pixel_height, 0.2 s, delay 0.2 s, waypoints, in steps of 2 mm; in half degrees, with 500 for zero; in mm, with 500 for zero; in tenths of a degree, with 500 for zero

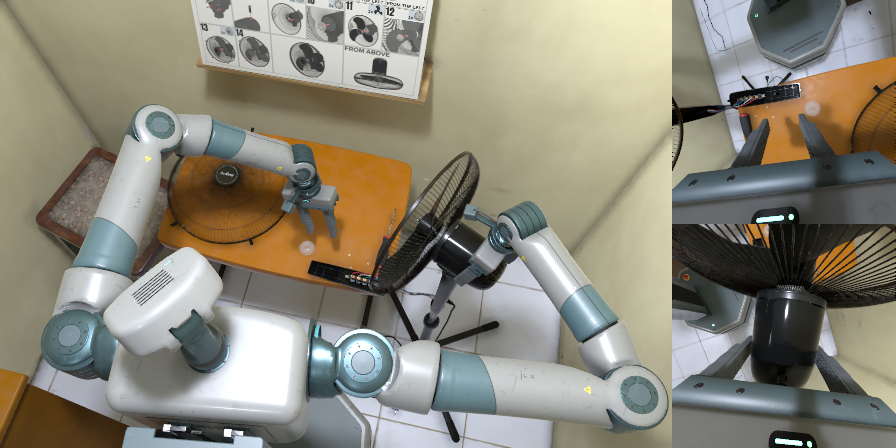R 274 1276 523, -14 98 13, 63 -1 78, 108. L -80 1457 690, 15 97 -20, -93 21 29, 55. Base. Camera 2259, -3 90 44, 100 3 0

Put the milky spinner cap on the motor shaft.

R474260491500500501490 L304238359521491518500 B500500500
